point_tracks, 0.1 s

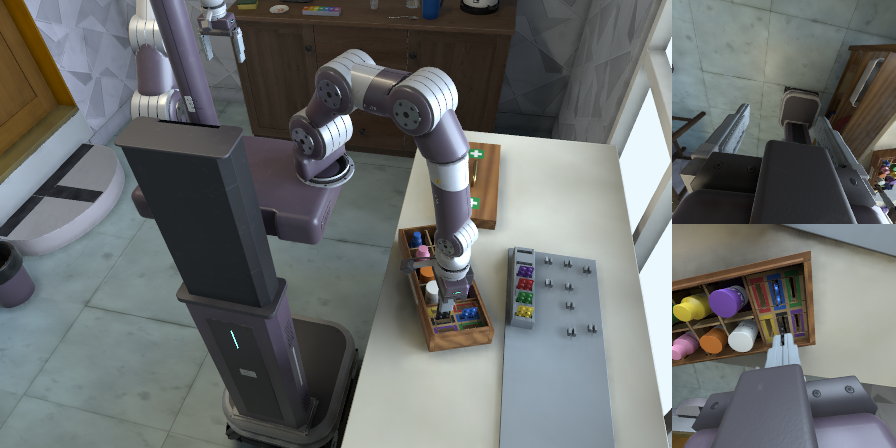R 241 176 1112, 7 69 72, 12 71 -69, 3. L -329 -499 1499, 7 69 72, 96 14 -23, 94. Base. Camera 1045, -7 -69 -72
0: (449.7, 269.0, 1.026)
1: (442.9, 298.8, 1.120)
2: (445.8, 307.5, 1.104)
10: (214.4, 14.9, 1.413)
11: (241.7, 56.2, 1.486)
12: (206.7, 53.7, 1.512)
base: (0.000, 0.000, 0.000)

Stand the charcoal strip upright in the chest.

0: (449.4, 270.9, 1.030)
1: (442.5, 300.0, 1.125)
2: (445.6, 309.5, 1.108)
10: (214.4, 14.9, 1.412)
11: (241.7, 56.2, 1.485)
12: (206.7, 53.7, 1.511)
